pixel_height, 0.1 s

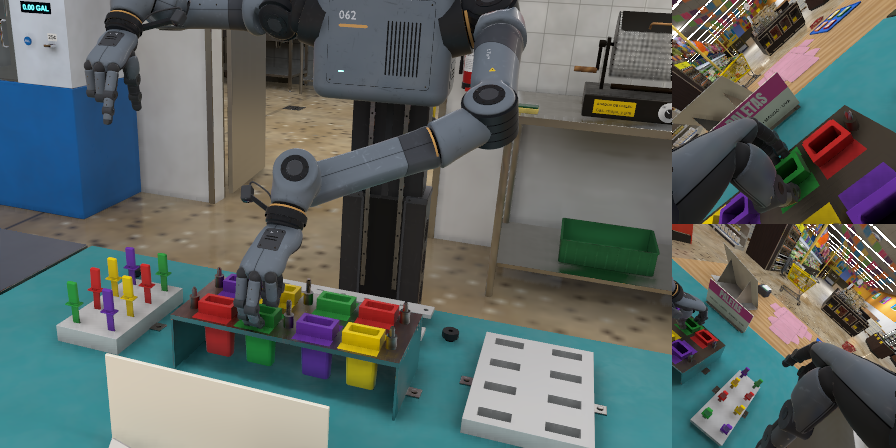R -369 252 1203, 0 100 0, -25 0 -97, 71, tips 17 -13 122, 29 105 124, 6 44 75, -13 40 67. L -98 507 958, 1 100 1, 36 -1 93, 31, tips 17 -20 124, 25 -68 125, 6 -67 125, -14 -43 57. Base. Camera 622, 1 35 94, 100 -4 0

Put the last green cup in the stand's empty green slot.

R118109370500500500501t500500500i500500500m500500500r500500500 L258311114500500500509t500506500i501494500m500493500r500500502 B500500500
